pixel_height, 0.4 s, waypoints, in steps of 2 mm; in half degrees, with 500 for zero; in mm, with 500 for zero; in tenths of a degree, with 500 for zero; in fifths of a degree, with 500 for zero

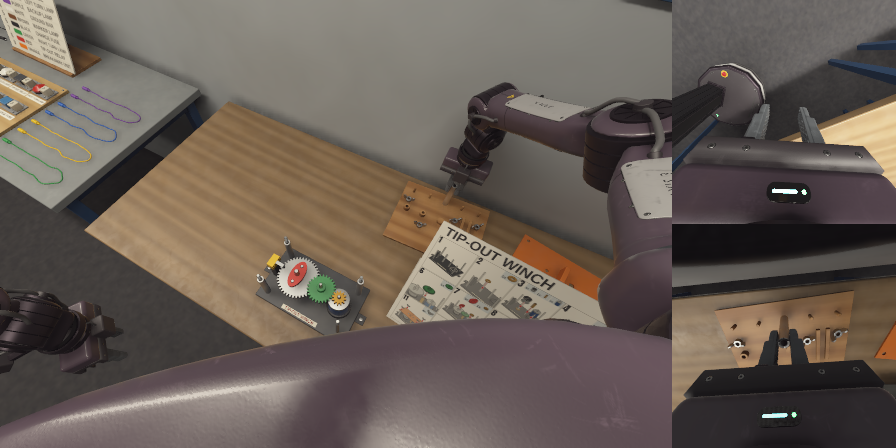R 333 678 504, 1 100 0, 87 -1 -49, 15. L -451 654 89, 0 100 0, -48 0 88, 41. Base. Head -10 60. Camera 1614, 0 87 50, 100 0 0

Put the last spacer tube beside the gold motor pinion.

R454185475500500500485 L116343480 B500500500
